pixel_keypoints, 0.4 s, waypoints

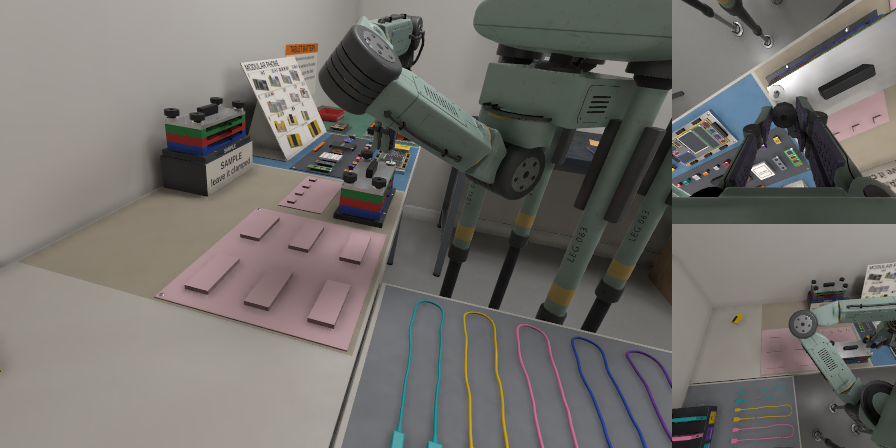R 126 -205 951, -10 88 46, -71 26 -65, 29. Base. Camera 381, 9 -88 -46

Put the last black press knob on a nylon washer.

R564311503560383501552386504 B500500500
